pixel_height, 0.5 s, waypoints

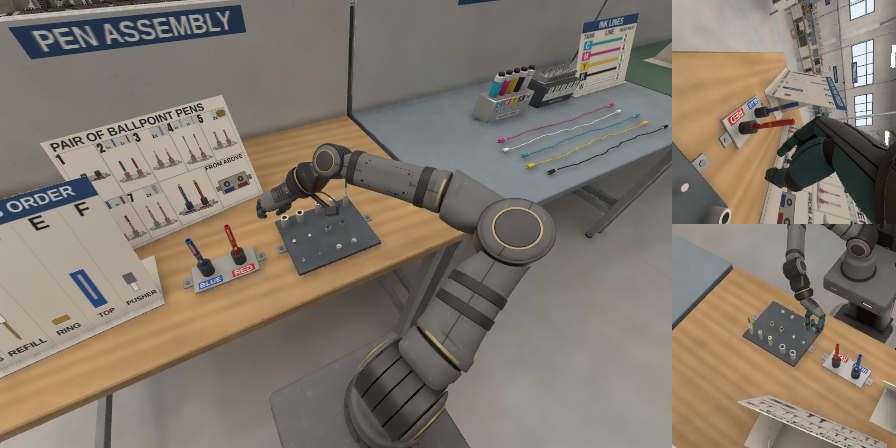R -150 476 462, -29 88 38, -90 -12 -41, 11, tips 13 23 104, 13 56 105, 5 37 63. Base. Camera 614, 0 74 67, 100 0 0

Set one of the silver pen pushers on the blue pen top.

R323217068500498498501t500500500i500500500m500500500 B500500500
